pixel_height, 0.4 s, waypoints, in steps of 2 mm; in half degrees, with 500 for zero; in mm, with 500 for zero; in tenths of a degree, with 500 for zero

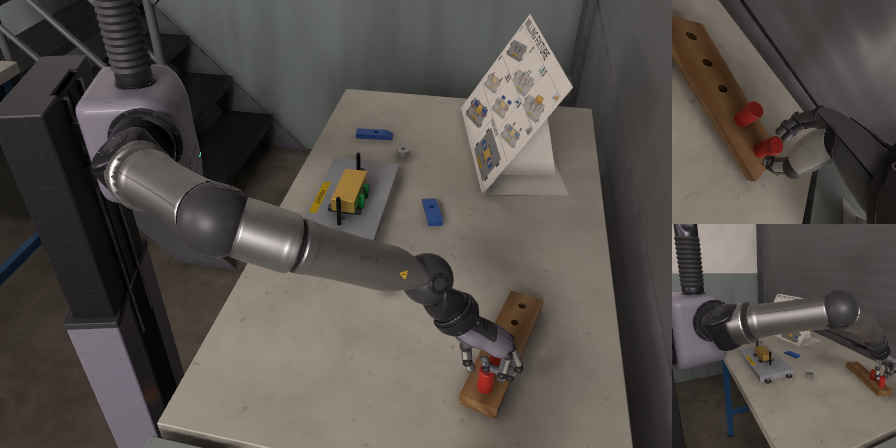R 199 751 608, 0 100 0, 97 0 -25, 32, tips 13 17 104, 20 62 105, 5 62 105, -8 34 56. Base. Camera 1700, -2 61 79, 100 4 0

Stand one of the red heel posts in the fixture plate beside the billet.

R485373469500500500490t500504500i500493500m500494500r500500500 B500500500
